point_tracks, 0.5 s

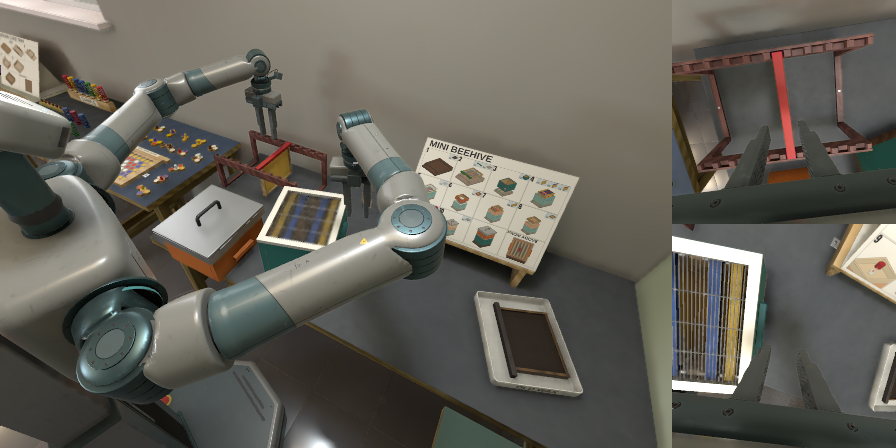R 62 -34 906, 7 71 70, 98 9 -19, 39. L -260 -349 1239, -1 71 71, 88 34 -33, 42. Base. Camera 902, 1 -71 -71
0: (355.8, 176.3, 0.823)
1: (346.7, 210.0, 0.912)
2: (367.2, 211.7, 0.901)
10: (263.3, 102.6, 1.154)
11: (274.3, 134.8, 1.229)
12: (261.4, 130.8, 1.249)
base: (0.000, 0.000, 0.000)

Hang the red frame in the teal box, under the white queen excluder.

0: (338.1, 164.8, 0.833)
1: (327.5, 198.3, 0.922)
2: (347.6, 201.1, 0.914)
10: (263.3, 102.6, 1.154)
11: (274.3, 134.8, 1.228)
12: (261.4, 130.8, 1.249)
